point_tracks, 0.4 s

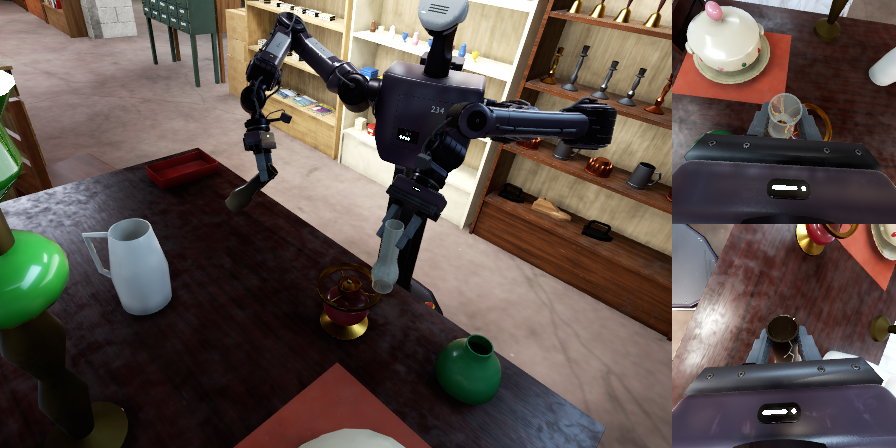R -193 -134 1144, 16 98 14, -20 17 -96, 38. L 113 27 832, -53 85 -3, -74 -45 50, 37. Base. Camera 1596, 9 -81 -58
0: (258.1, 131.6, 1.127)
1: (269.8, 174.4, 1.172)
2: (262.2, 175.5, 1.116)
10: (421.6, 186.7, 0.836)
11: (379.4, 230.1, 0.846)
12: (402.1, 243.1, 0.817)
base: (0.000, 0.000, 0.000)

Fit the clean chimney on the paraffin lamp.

0: (244.8, 126.0, 1.194)
1: (250.2, 166.8, 1.244)
2: (246.6, 168.0, 1.192)
10: (390.0, 179.9, 0.869)
11: (349.1, 220.7, 0.882)
12: (367.4, 232.7, 0.853)
